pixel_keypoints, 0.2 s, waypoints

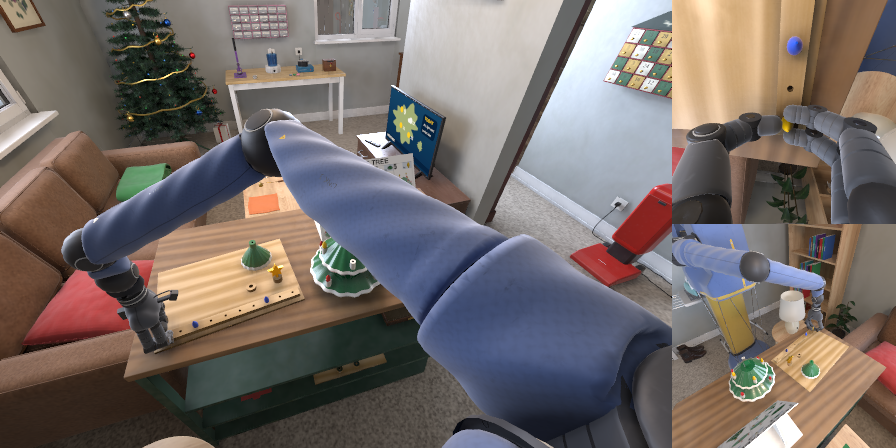R -488 315 799, 0 76 65, 41 59 -70, 0, tips 0 -13 158, 15 9 160, -15 10 160. Camera 785, 0 -76 -65

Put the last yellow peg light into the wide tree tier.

R310627498329660495329666502t500503498i500498499m500498499
